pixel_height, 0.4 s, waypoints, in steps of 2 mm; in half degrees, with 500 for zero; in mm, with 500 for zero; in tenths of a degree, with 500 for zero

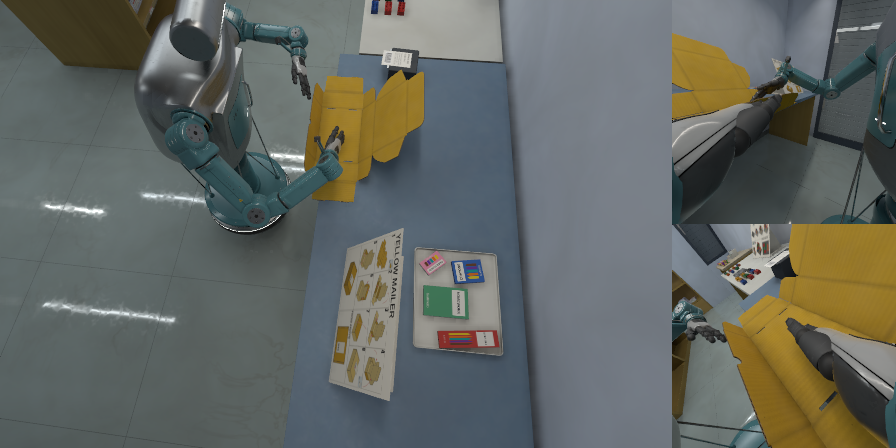R -97 1095 749, -65 47 59, 76 35 55, 29, tips 56 104 74, 27 143 97, 8 152 104. L -221 1123 1009, -48 60 -64, -63 27 73, 30, tips 55 -104 75, 27 -143 97, 4 -154 102. Base. Camera 1920, -3 93 35, 100 3 0

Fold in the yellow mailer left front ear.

R317142407495501509485i500500500m470489506 L289089400501498508499t501500500i500500500m500500500 B500500500
